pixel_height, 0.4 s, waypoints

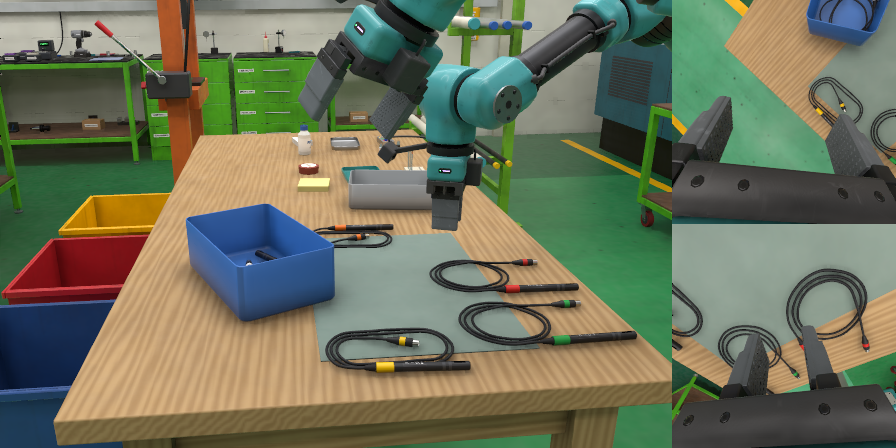R 169 319 936, 0 100 1, 29 -1 96, 36. L 15 114 689, -50 84 20, 75 31 58, 94. Camera 445, 0 33 94, 100 1 0

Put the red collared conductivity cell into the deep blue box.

R464254063500512500500 L350111330
